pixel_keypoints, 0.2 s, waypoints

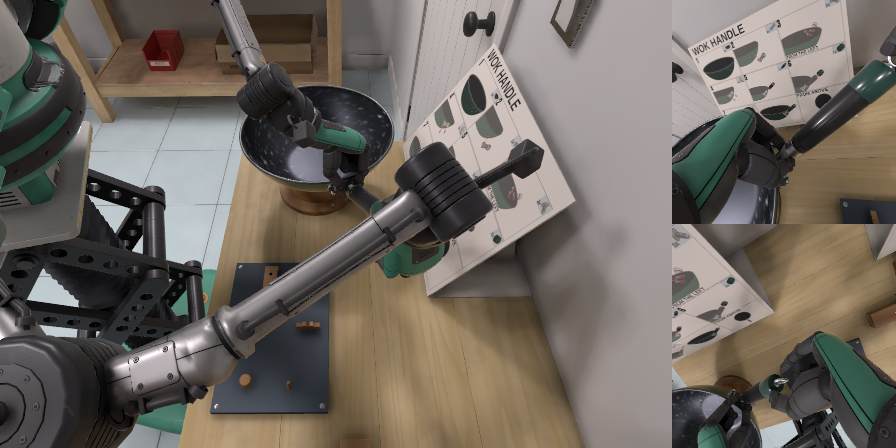R 79 -4 540, -28 -31 91, 34 85 40, 18, tips 15 23 124, 15 70 126, 6 43 74, -10 41 66, -22 39 60. L 24 -61 687, 11 75 65, -92 33 -23, 0, tips 16 -38 122, 16 -54 125, 6 -45 63, -10 -44 55, -22 -42 50. Base. Camera 646, -1 -62 -78

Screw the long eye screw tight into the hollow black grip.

R601544494550481497563508495t500500500i501500500m500500500r500500500l500500500 L507352501508450501518444501t503469484i507531482m500500500r500500500l500500500 B500500500
